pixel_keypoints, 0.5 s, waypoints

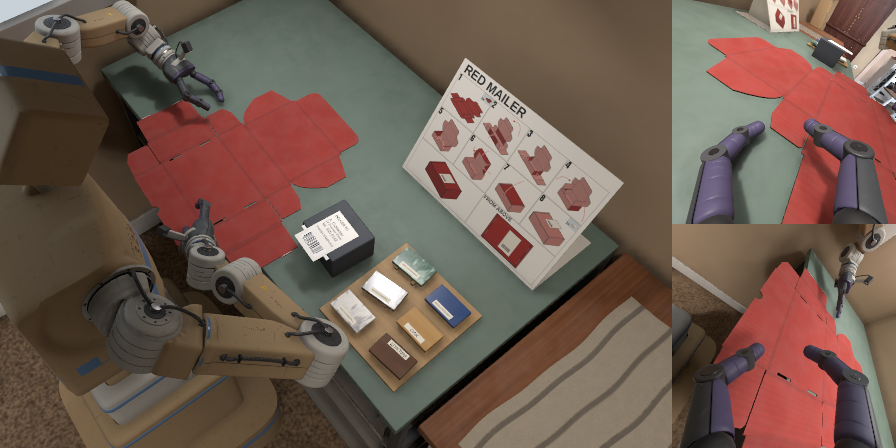R -313 -12 1388, -30 -39 87, 47 -85 -22, 45, tips 0 -31 146, 0 31 146. L -314 -311 1614, 74 67 2, -41 48 -78, 45, tips 0 31 146, 0 -30 147. Base. Camera 1985, 0 -53 -84

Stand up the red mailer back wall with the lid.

R363537513341517504366486516t500499500i500501500 L341268500370321502382311498t500500500i500500500 B500500500
